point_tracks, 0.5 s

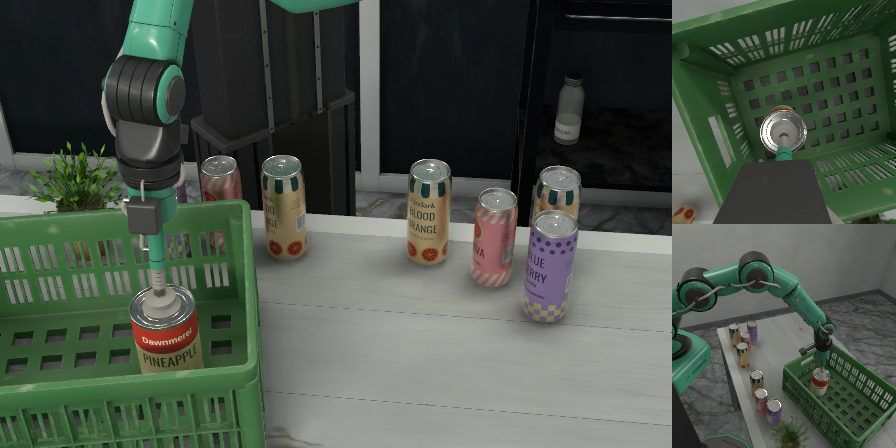R -203 99 1140, -3 86 51, -100 -7 6, 0. Camera 887, -3 -79 -61
0: (153.5, 219.5, 1.079)
1: (168.6, 309.5, 1.139)
2: (151.6, 308.2, 1.140)

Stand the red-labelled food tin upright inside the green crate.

0: (153.3, 220.1, 1.079)
1: (168.1, 310.3, 1.139)
2: (151.1, 309.0, 1.140)
